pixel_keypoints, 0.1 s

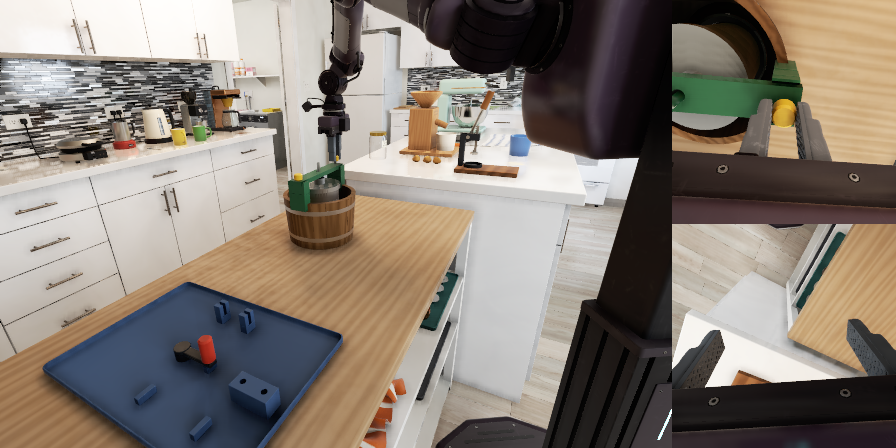R 477 -356 834, 3 92 38, -100 5 -4, 110. L -3 -205 1057, 3 92 39, 48 -35 80, 20. Base. Camera 440, -3 -92 -38

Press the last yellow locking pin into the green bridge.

R705191501 L497345506500405498497407514 B500500500
